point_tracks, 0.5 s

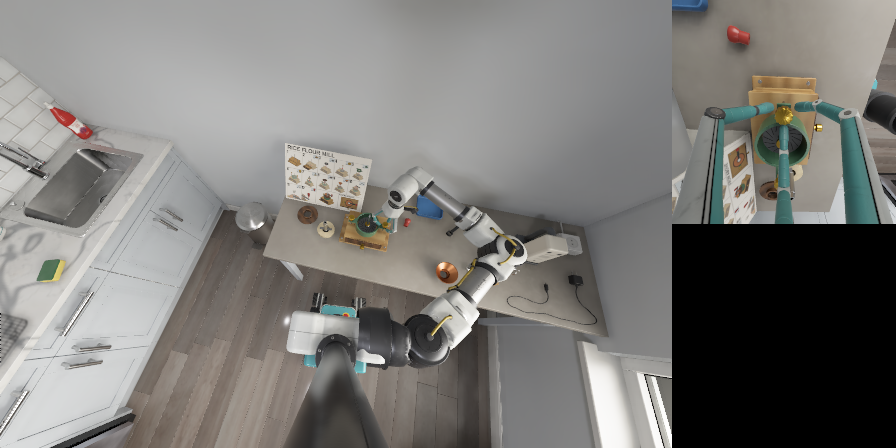R 224 4 1023, 0 41 91, -66 69 -31, 37, tips 0 -24 199, 22 13 200, -22 12 199. Base. Camera 1077, 0 -41 -91
0: (389.9, 211.8, 0.914)
1: (387.7, 219.6, 1.032)
2: (380.3, 228.1, 1.014)
3: (0.000, -0.024, 0.199)
4: (0.022, 0.013, 0.200)
5: (-0.022, 0.012, 0.199)
base: (0.000, 0.000, 0.000)

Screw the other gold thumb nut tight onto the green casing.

0: (390.0, 211.6, 0.913)
1: (380.3, 219.0, 1.032)
2: (388.1, 228.4, 1.013)
